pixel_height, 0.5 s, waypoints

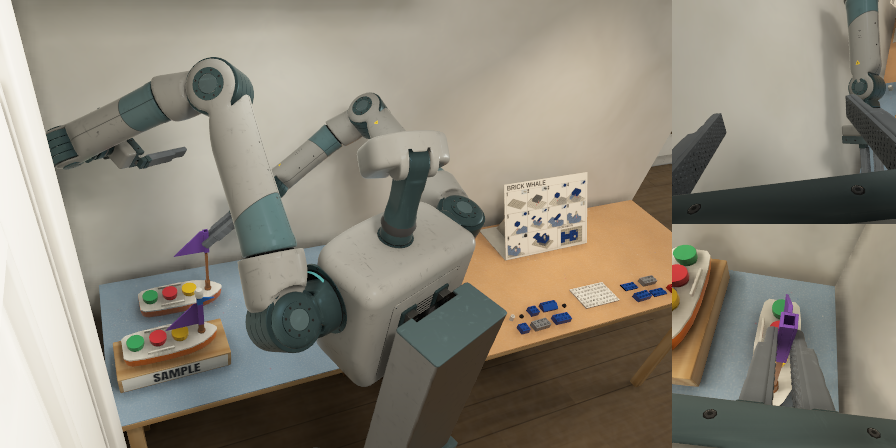R -260 1076 1192, -70 66 -28, -37 0 93, 14. L -337 677 1122, 49 27 83, 72 41 -56, 128. Camera 1317, 7 63 77, 99 -11 0

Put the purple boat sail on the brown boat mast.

R206244226500499499493 L161130640
